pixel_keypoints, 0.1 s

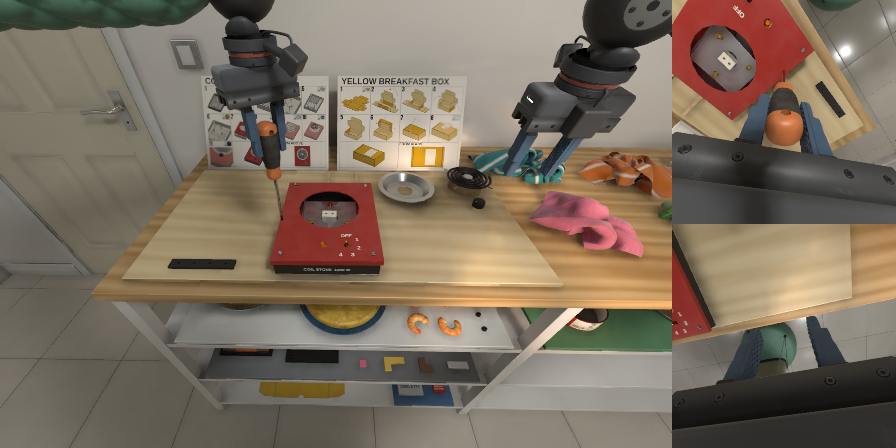R 307 -90 424, 1 65 76, 100 1 -1, 50. L -113 -132 451, 1 76 65, -81 39 -44, 32. Base. Camera 476, 0 -75 -66

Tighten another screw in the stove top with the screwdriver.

R743297501 L421255543428380532442366542 B500500500
